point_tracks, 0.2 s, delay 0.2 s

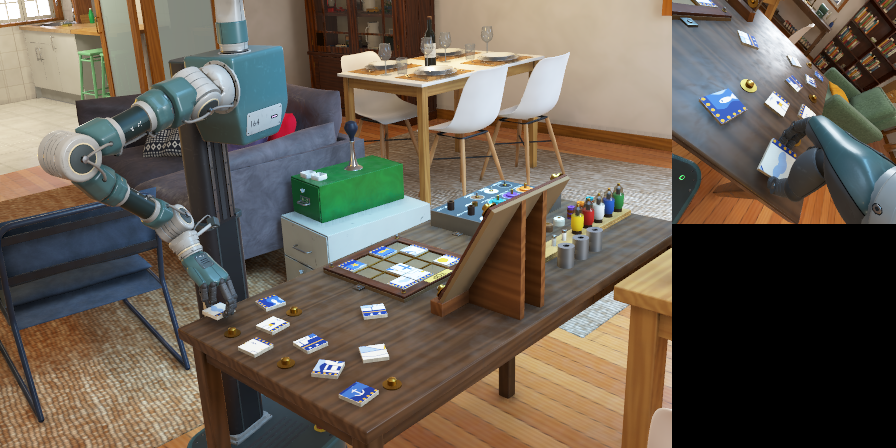R -275 195 1823, 7 94 34, 76 17 -63, 50, tips 15 13 124, 24 79 125, 6 79 125, -10 42 57, -22 42 51. Base. Camera 1605, -7 -94 -34
0: (211.3, 259.1, 1.782)
1: (208.0, 302.8, 1.845)
2: (227.8, 310.0, 1.801)
3: (0.015, 0.013, 0.124)
4: (0.024, 0.079, 0.125)
5: (0.006, 0.079, 0.125)
6: (-0.010, 0.042, 0.057)
7: (-0.022, 0.042, 0.051)
base: (0.000, 0.000, 0.000)

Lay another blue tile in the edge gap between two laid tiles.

0: (250.2, 238.4, 1.813)
1: (245.7, 283.8, 1.866)
2: (265.3, 286.9, 1.841)
3: (0.015, 0.028, 0.122)
4: (0.023, 0.072, 0.125)
5: (0.006, 0.072, 0.124)
6: (-0.010, 0.042, 0.056)
